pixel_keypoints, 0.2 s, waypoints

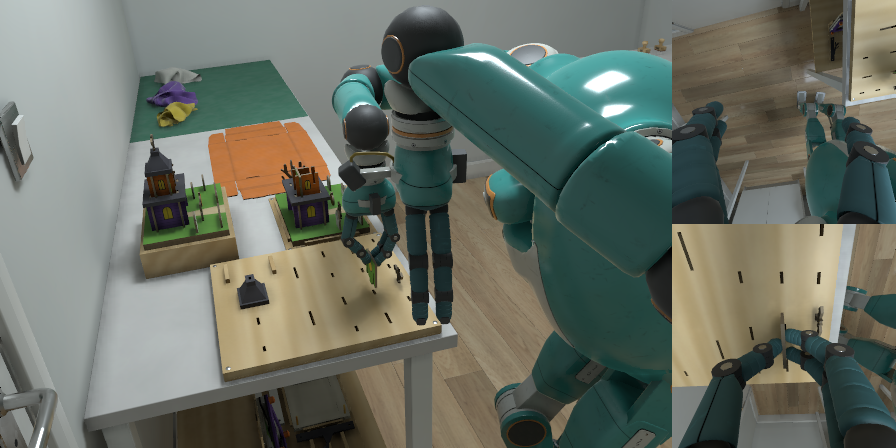R 62 54 1054, 6 88 47, 97 -16 17, 0, tips 0 -9 145, 12 8 147, -12 8 147. L 94 47 650, 7 87 48, 1 -48 88, 126, tips 0 75 145, 12 -74 147, -12 -74 147. Base. Camera 631, -7 -88 -48

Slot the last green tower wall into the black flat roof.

R523423508523517508533514508t500509496i500493497m500493497 L585411500 B500500500
